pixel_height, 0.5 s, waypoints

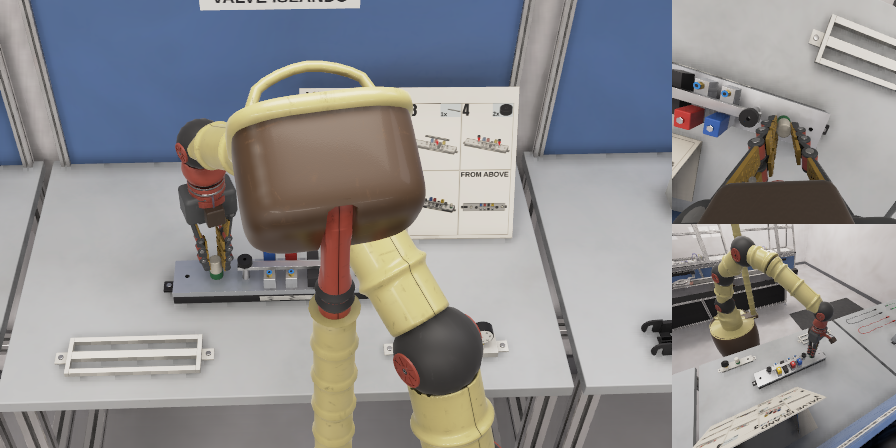R -209 1305 1186, 0 100 0, -92 0 -39, 21. Base. Camera 1386, 1 72 70, 100 -1 0

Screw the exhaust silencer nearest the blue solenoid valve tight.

R214257081500628500493 B501500500
